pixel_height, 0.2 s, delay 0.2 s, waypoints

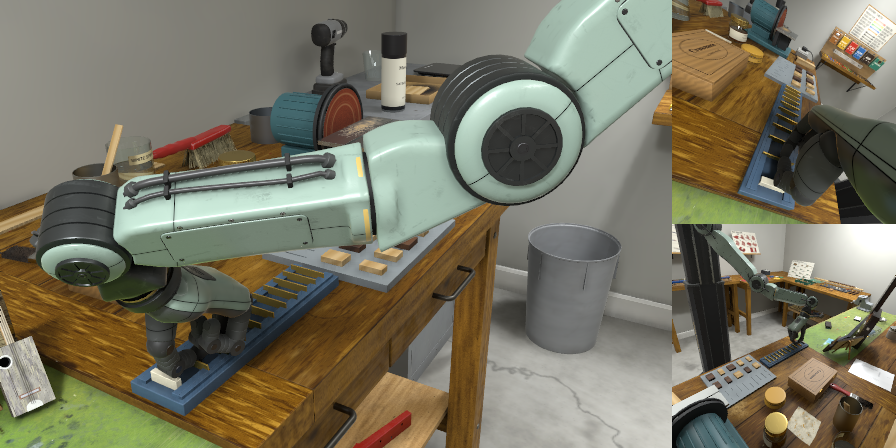R -168 440 599, -11 99 9, 63 0 77, 0, tips 22 46 129, 25 64 131, 8 54 76, -13 52 67. Base. Camera 463, -1 41 91, 100 2 0

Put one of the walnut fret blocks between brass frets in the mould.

R194358030500500500503t500494500i499508499m500498512r500496512 B500500500
